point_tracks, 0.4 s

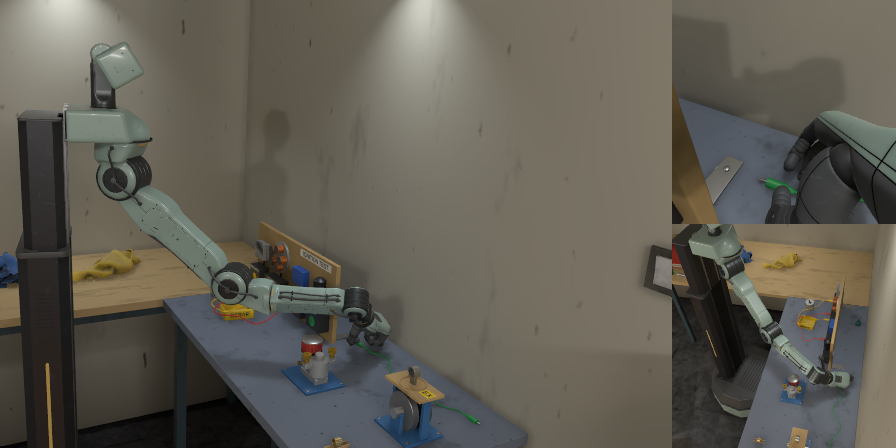R 78 361 1954, -31 75 59, 83 -9 55, 11, tips 22 35 129, 23 78 131, 8 52 89, -13 48 79. Base. Camera 830, 7 -97 -24
0: (373.9, 315.4, 1.883)
1: (356.3, 342.4, 1.945)
2: (364.5, 340.4, 1.962)
3: (0.022, 0.035, 0.129)
4: (0.023, 0.078, 0.131)
5: (0.008, 0.052, 0.089)
6: (-0.013, 0.048, 0.079)
base: (0.000, 0.000, 0.000)

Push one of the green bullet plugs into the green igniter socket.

0: (373.2, 319.9, 1.891)
1: (355.3, 346.5, 1.953)
2: (363.5, 344.6, 1.970)
3: (0.022, 0.035, 0.128)
4: (0.023, 0.078, 0.130)
5: (0.008, 0.053, 0.089)
6: (-0.013, 0.049, 0.079)
base: (0.000, 0.000, -0.001)
